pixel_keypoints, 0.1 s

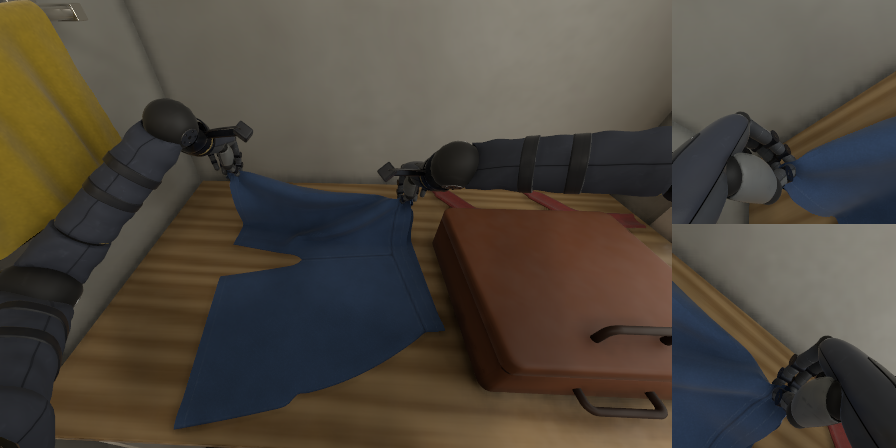R 166 -59 611, -1 59 81, -5 -81 59, 0, tips 18 48 121, 21 61 127, 4 53 124, -12 50 122, -28 52 109. L -245 -126 611, -1 59 81, 2 81 -59, 0, tips 18 -47 121, 21 -60 127, 5 -53 124, -12 -50 122, -27 -52 109. Base. Head 6 43. Camera 1297, 0 -73 -68

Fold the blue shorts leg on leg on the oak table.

R581404498568467499567458499t503532479i498471487m500493496r500500500l500500500 L381355496398426497400417497t503469480i498528487m500509496r500500500l500500500 B500500500
